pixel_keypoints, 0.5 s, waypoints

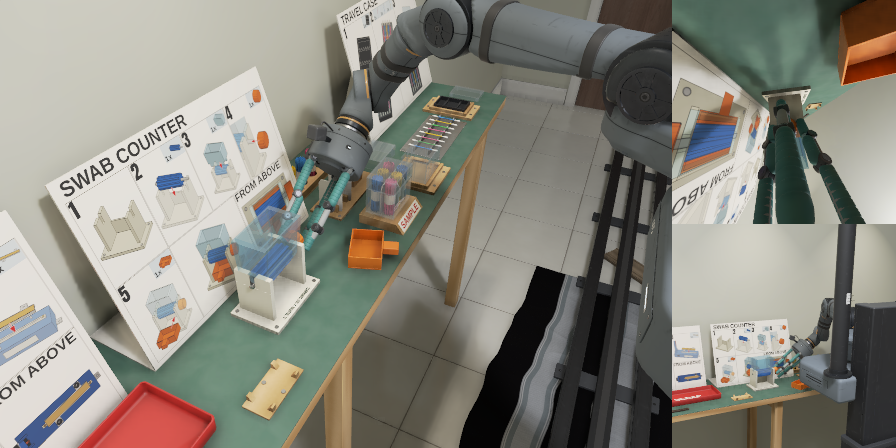R -64 26 915, -42 89 -18, 87 46 20, 39. Camera 636, -1 -80 -61

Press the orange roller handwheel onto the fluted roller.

R489434491445518492469537489
